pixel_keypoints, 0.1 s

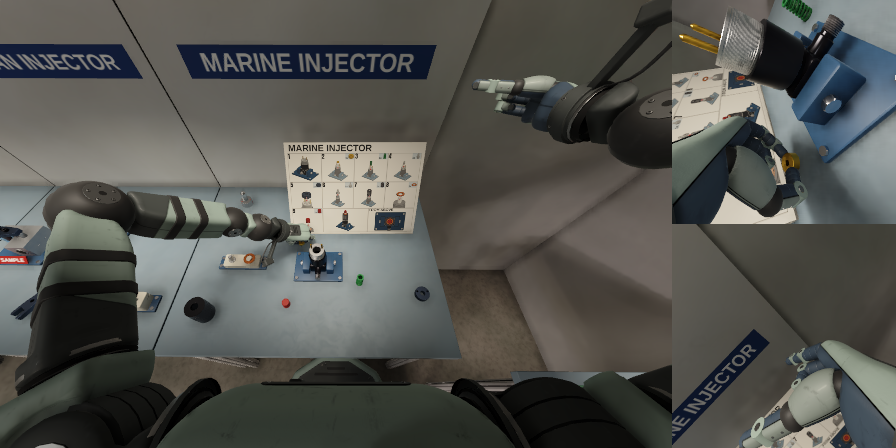R 230 -210 352, -76 -44 47, 63 -37 68, 61, tips 13 -11 103, 13 89 104, 5 37 62, -9 34 56. L -113 58 760, -7 32 94, -97 19 -13, 8, tips 15 -24 90, 15 -52 92, 5 -37 58, -8 -34 52. Base. Head 0 54. Camera 677, 0 -58 -82

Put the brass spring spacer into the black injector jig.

R748316499644293504653295495t500500500i500500500m500500500r500500500 L463496446462517452467514453t500497498i501505498m500500498r500500499 B500500500
